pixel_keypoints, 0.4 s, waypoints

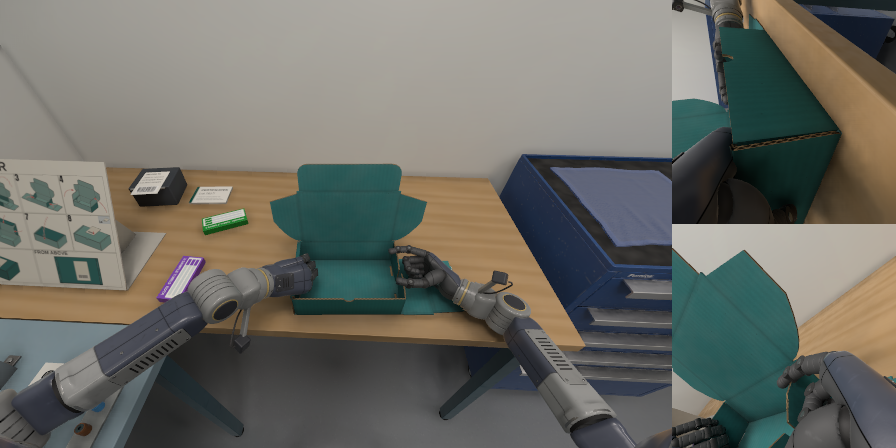R 142 106 646, -100 7 2, -4 -74 67, 47, tips 36 6 123, 26 92 125, 6 44 73, -10 41 65, -21 39 59. L -90 123 672, -2 -5 100, -100 2 -2, 5, tips 11 -38 122, 21 -57 124, 4 -58 124, -12 -57 121, -28 -58 109. Base. Camera 587, 0 -71 -70

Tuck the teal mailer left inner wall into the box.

R610565510562591506556551514t491496500i495499500m500500500l500500500 L457603527460581523467582522t505485495i500505498m500502499r500501500l500500500 B500500500
